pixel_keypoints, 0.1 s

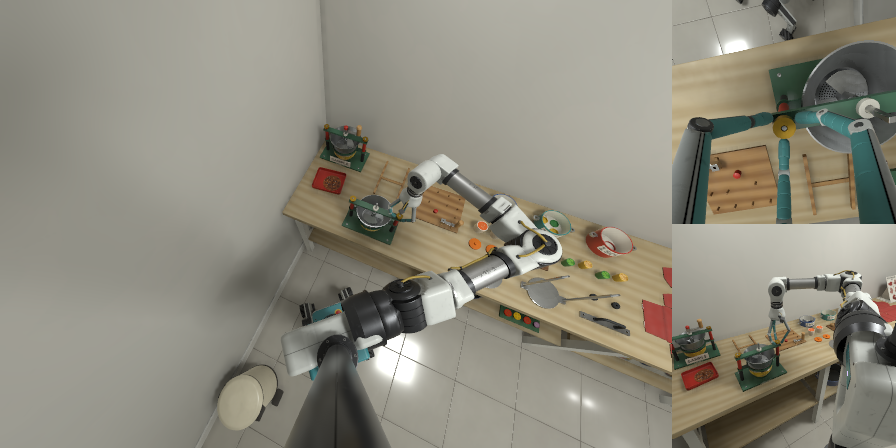R 284 -37 995, 0 40 92, -42 -83 36, 33, tips 0 -23 199, 20 12 200, -20 12 200. Camera 1891, -1 -40 -92

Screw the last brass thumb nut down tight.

R570466501565491503560481498t500503501i495497500m503498500
